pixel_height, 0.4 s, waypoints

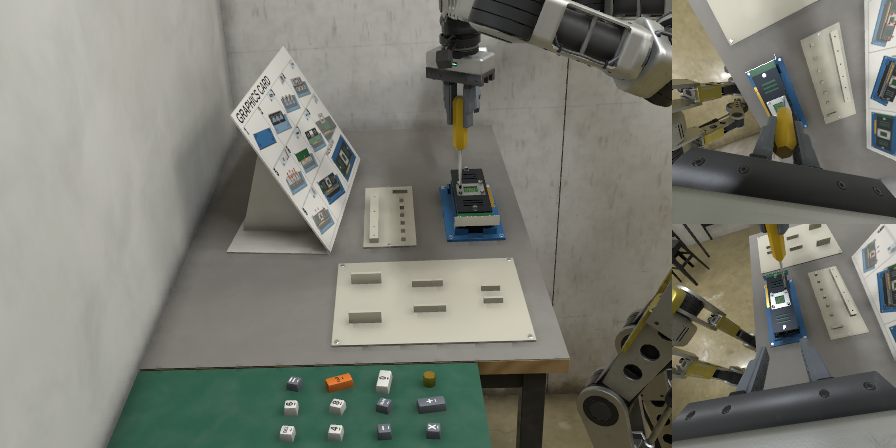R 217 568 1577, -3 71 -71, -100 0 4, 44. L 186 522 1384, 0 100 0, -78 0 62, 22. Base. Camera 722, -3 46 89, 100 7 0

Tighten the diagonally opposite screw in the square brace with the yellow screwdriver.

R462105154 L459119198500500500479 B500500500
